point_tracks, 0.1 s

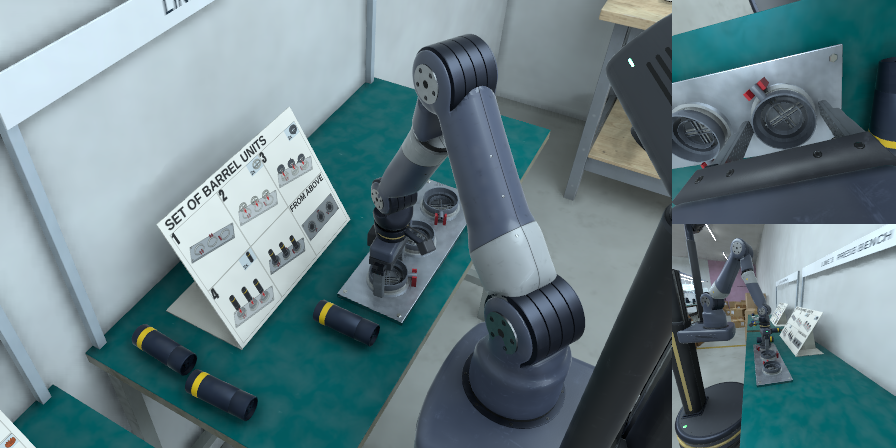R 110 103 1387, 1 72 69, -43 63 -65, 96. Base. Camera 1069, -1 -72 -69
0: (390.6, 231.4, 1.303)
1: (398.2, 254.0, 1.424)
2: (376.9, 292.0, 1.349)
base: (0.000, 0.000, 0.000)

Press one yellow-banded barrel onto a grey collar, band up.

0: (390.2, 230.9, 1.303)
1: (398.5, 252.9, 1.425)
2: (376.2, 292.3, 1.348)
